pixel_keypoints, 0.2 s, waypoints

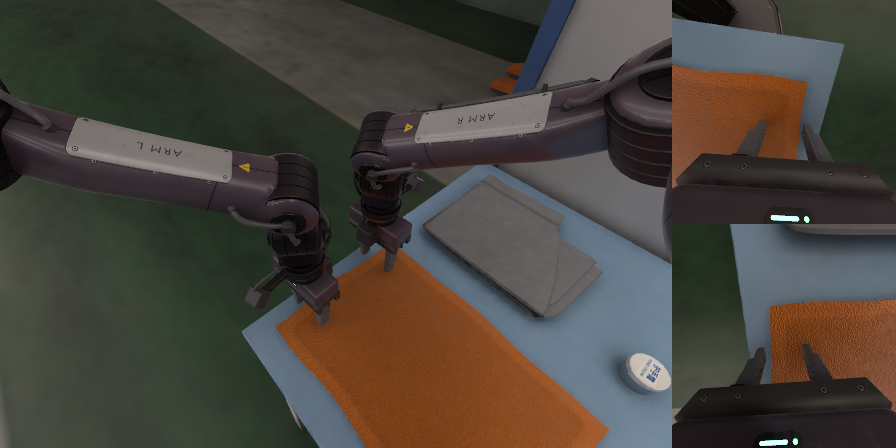R 83 66 670, 4 69 72, 69 50 -52, 52. L -45 150 598, 4 68 73, -69 -51 52, 52. Base. Head 0 49. Camera 577, 0 -66 -76

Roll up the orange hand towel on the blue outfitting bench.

R543487508527537505551563510 L467566505462605504488643504 B500500500 E504500
